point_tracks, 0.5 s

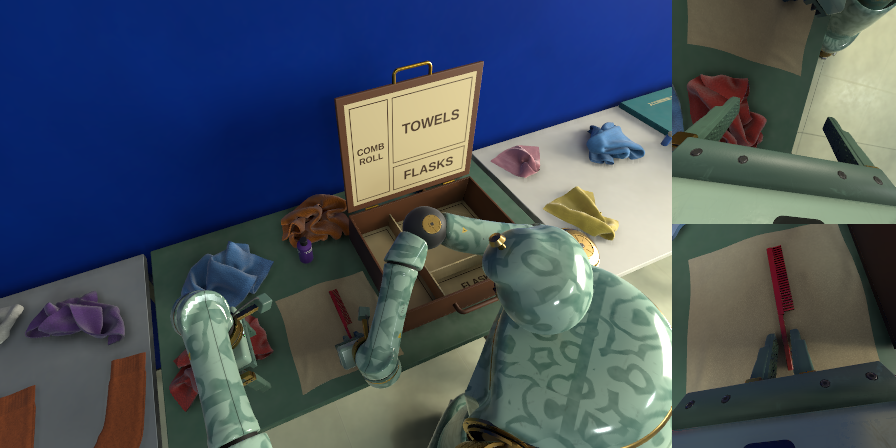R 40 284 952, -21 6 98, 93 -30 22, 18. L -160 269 768, 27 59 76, 38 66 -65, 110. Base. Camera 924, -5 -66 -75
0: (364.7, 350.1, 0.835)
1: (343.9, 340.2, 0.948)
2: (357.9, 334.6, 0.956)
10: (226.2, 334.8, 0.677)
11: (263.4, 387.7, 0.726)
12: (247.9, 329.9, 0.811)
base: (0.000, 0.000, 0.000)

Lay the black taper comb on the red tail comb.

0: (366.1, 346.7, 0.806)
1: (343.6, 337.2, 0.918)
2: (359.6, 330.9, 0.928)
10: (226.3, 334.7, 0.677)
11: (263.5, 387.6, 0.726)
12: (247.9, 329.9, 0.811)
